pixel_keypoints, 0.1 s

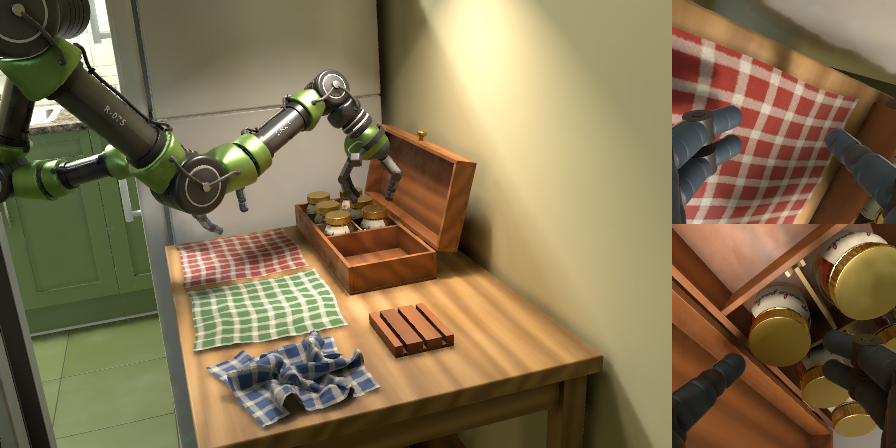R 74 -62 1398, 11 86 49, -97 -1 25, 54, tips 0 -36 145, 12 35 146, -12 35 146. L -239 -16 1491, 40 76 51, 72 -60 34, 59, tips 0 39 145, 12 -37 147, -12 -37 147. Base. Camera 522, -7 -94 -33

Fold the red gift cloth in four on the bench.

R528376500551454500517454500t500501500i500500500m500500500 L369423499409471501380505498t500500500i500500500m500500500 B494507493
